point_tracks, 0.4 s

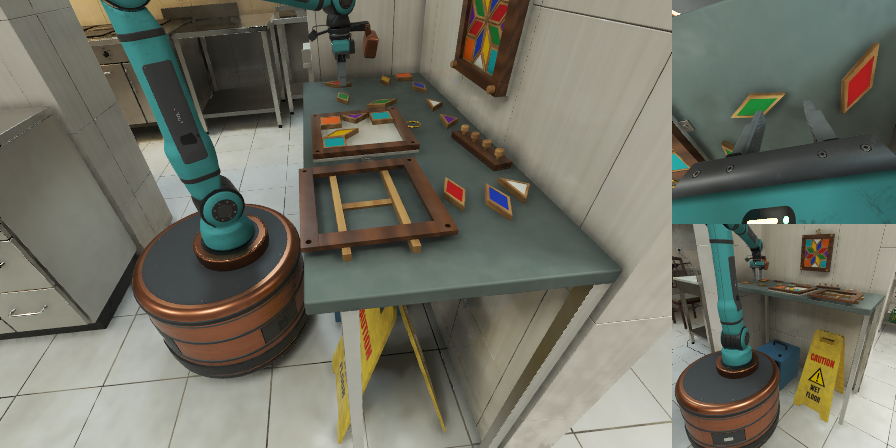R 20 -482 1098, 7 78 62, -9 -62 78, 54. Camera 1232, -6 -77 -63
0: (338.6, 37.7, 1.023)
1: (342.1, 81.5, 1.069)
2: (339.7, 75.4, 1.127)

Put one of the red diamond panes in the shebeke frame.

0: (334.7, 33.6, 1.105)
1: (337.9, 74.5, 1.152)
2: (335.9, 69.0, 1.209)
